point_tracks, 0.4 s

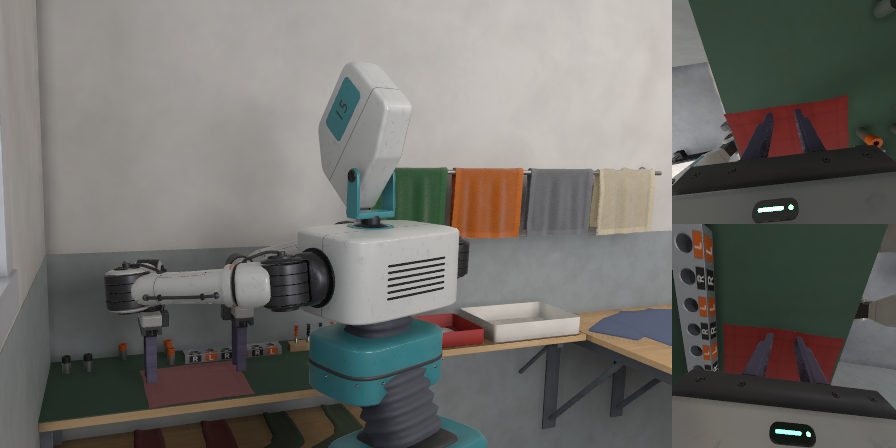R -253 363 1626, -2 99 13, 36 13 -92, 40. L -458 372 1538, -1 99 12, -36 -12 92, 40. Base. Camera 609, 2 -99 -13
0: (238.2, 317.5, 1.610)
1: (235.6, 358.2, 1.654)
2: (240.5, 366.0, 1.598)
10: (148.6, 326.4, 1.523)
11: (148.7, 369.5, 1.566)
12: (150.8, 377.8, 1.511)
base: (0.000, 0.000, 0.000)

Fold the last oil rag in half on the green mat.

0: (238.2, 319.1, 1.612)
1: (235.7, 360.0, 1.655)
2: (240.7, 367.6, 1.599)
10: (149.3, 328.0, 1.525)
11: (149.2, 371.0, 1.568)
12: (151.4, 379.4, 1.513)
